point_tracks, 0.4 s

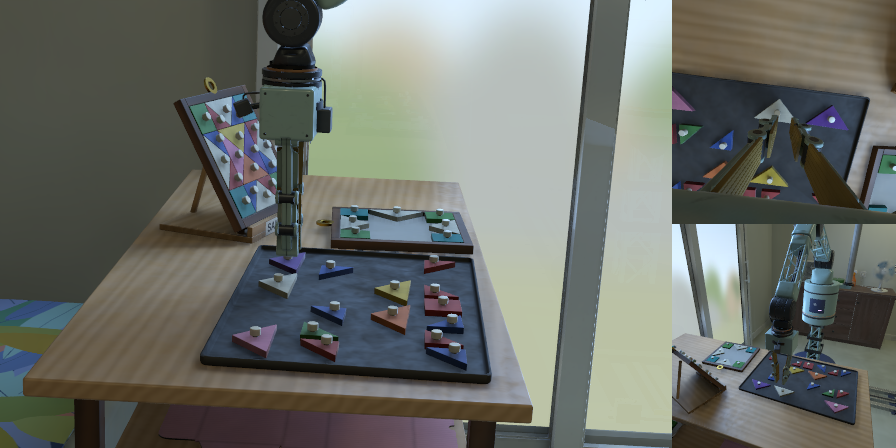R -73 22 1733, -3 97 25, 9 -25 96, 25. Camera 1293, 4 -97 -25
0: (289.4, 160.9, 1.703)
1: (286.1, 240.8, 1.711)
2: (289.9, 233.2, 1.755)

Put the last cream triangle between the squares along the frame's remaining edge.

0: (281.7, 166.6, 1.690)
1: (277.1, 247.1, 1.698)
2: (281.1, 239.6, 1.741)
